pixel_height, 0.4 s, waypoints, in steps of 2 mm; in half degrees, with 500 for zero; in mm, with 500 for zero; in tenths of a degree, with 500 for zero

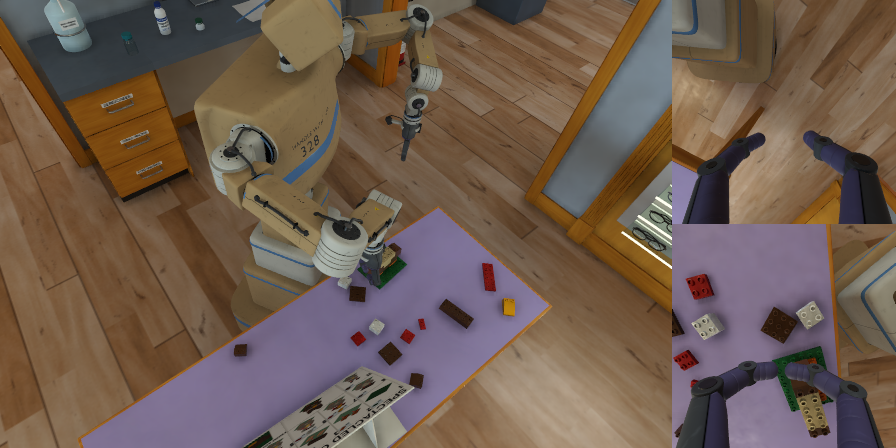R 110 1056 605, 0 100 0, -40 0 92, 6, tips 0 -14 130, 0 9 131. L 269 1055 1110, 0 100 -1, 27 1 96, 43, tips 0 31 146, 0 -29 147. Base. Camera 1861, 2 80 60, 100 -2 0

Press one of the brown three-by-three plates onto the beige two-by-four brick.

R366274403500500500546t500479503i500525503 L404151403500500500501t500500500i500500500 B500500500
